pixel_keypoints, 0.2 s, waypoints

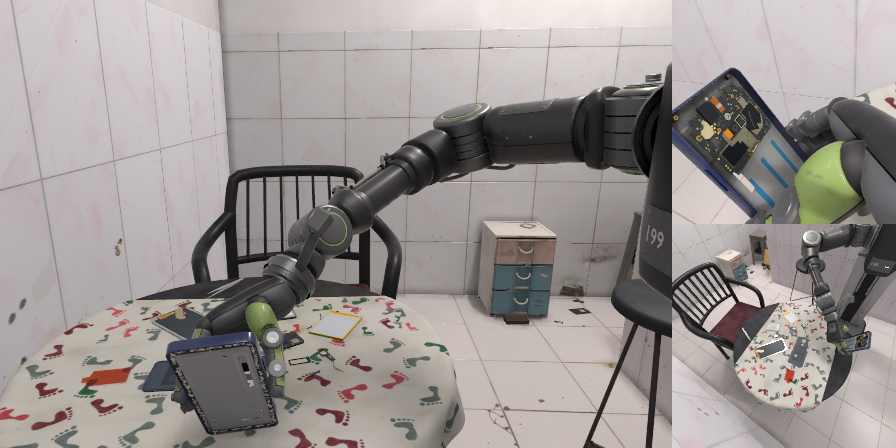R -105 164 478, 12 80 -59, -99 11 -6, 74, tips 16 6 114, 26 97 111, 7 95 114, -12 46 56, -25 44 52. Camera 383, -1 -97 -26

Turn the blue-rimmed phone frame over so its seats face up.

R411567488443729514370735549t501516500i500495501m500491500r500500500l500500502
